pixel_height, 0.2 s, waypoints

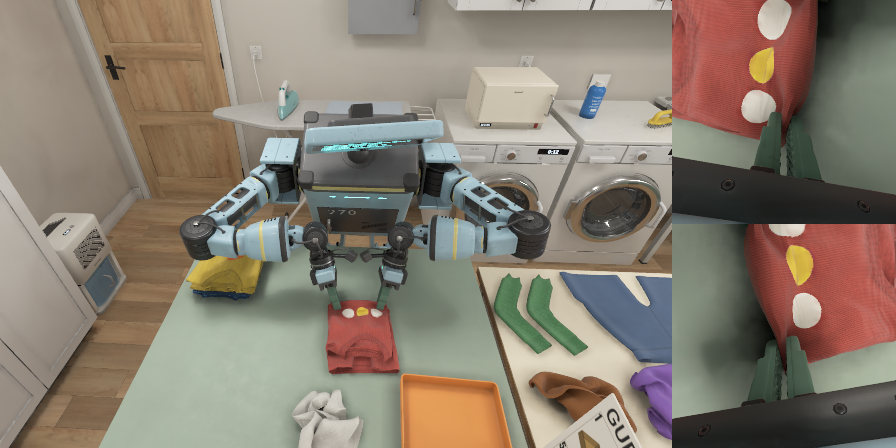R -9 847 700, 27 88 -40, 0 -41 -91, 7. L 115 847 699, -27 88 -40, 2 41 91, 7. Base. Camera 869, -1 62 78, 100 1 0

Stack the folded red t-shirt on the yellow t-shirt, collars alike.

R335304020500500500499 L379304020500500499499 B500500500
